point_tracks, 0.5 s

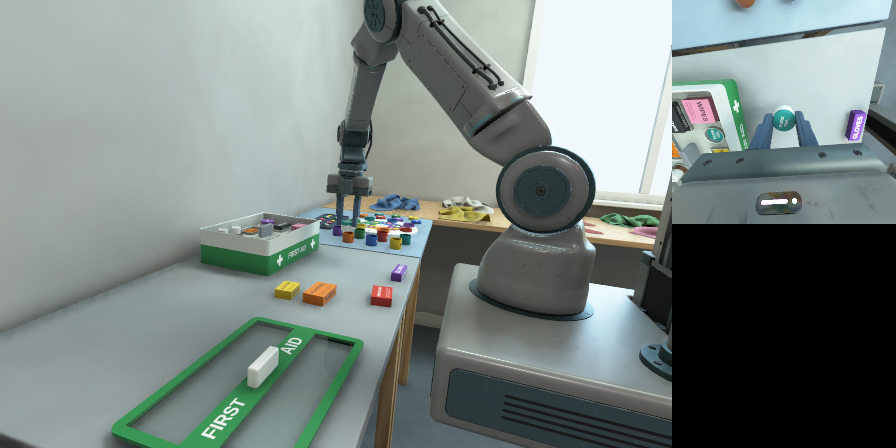R 30 -7 1000, -6 98 20, 94 12 -31, 31. Base. Camera 1097, 6 -98 -20
0: (349.5, 174.7, 0.976)
1: (337.2, 219.1, 1.008)
2: (355.6, 221.5, 0.992)
base: (0.000, 0.000, 0.000)

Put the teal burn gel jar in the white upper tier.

0: (301.5, 163.8, 0.974)
1: (291.5, 208.7, 1.007)
2: (307.9, 210.8, 0.990)
